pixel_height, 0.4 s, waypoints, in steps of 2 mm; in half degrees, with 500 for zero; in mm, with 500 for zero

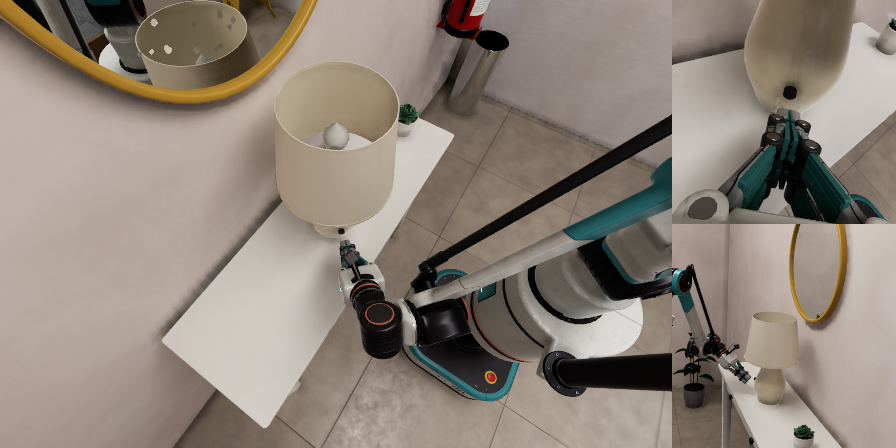R 40 688 269, -19 59 79, 97 1 23, 0. Camera 1572, 2 89 45, 100 -2 0

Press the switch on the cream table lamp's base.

R343244442500499498500
